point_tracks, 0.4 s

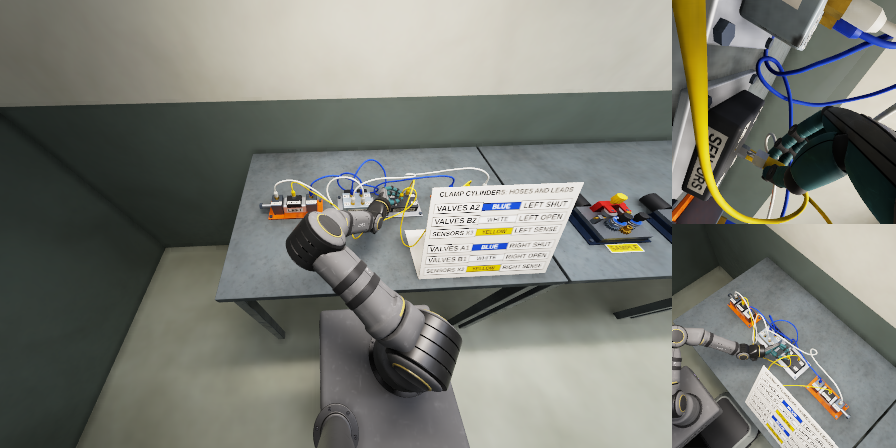R 235 -104 831, 90 -8 44, -31 -82 48, 7, tips 14 27 104, 19 47 106, 5 48 105. Base. Camera 1545, 0 -59 -81
0: (371.8, 195.8, 0.778)
1: (400.1, 197.7, 0.824)
2: (396.8, 192.1, 0.837)
3: (0.014, 0.027, 0.104)
4: (0.019, 0.047, 0.106)
5: (0.005, 0.048, 0.105)
base: (0.000, 0.000, 0.000)

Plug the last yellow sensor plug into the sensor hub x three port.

0: (372.1, 195.9, 0.779)
1: (399.8, 197.0, 0.827)
2: (397.4, 192.9, 0.837)
3: (0.015, 0.043, 0.098)
4: (0.018, 0.038, 0.102)
5: (0.005, 0.042, 0.102)
